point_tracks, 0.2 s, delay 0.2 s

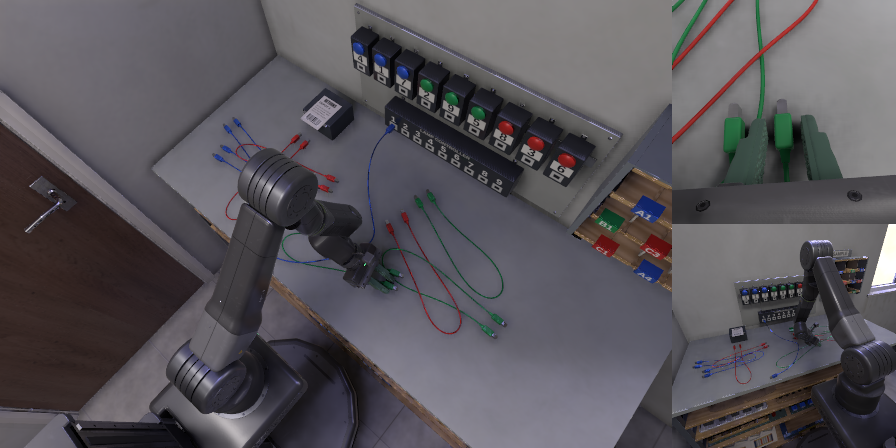R 137 161 1163, 71 56 43, -45 83 -33, 26. Base. Camera 1145, -12 -43 -90
0: (355.2, 259.4, 1.112)
1: (389.5, 275.4, 1.171)
2: (382.3, 290.5, 1.156)
base: (0.000, 0.000, 0.000)

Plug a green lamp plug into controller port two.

0: (355.2, 259.4, 1.112)
1: (387.5, 279.6, 1.167)
2: (384.3, 286.2, 1.160)
